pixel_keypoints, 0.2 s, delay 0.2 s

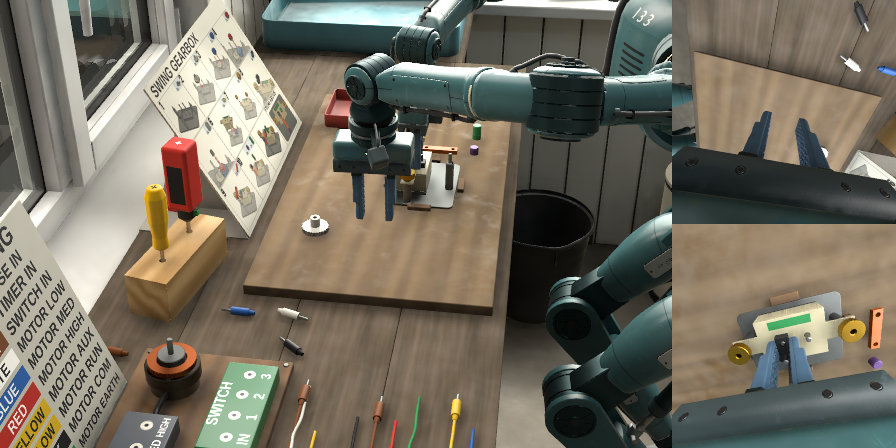R 137 -112 1847, 3 84 53, 20 -53 83, 15. L 57 -20 1580, 4 85 53, -98 -6 17, 32. Base. Camera 973, -2 -84 -54

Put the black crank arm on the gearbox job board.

R579292494578392498579383491
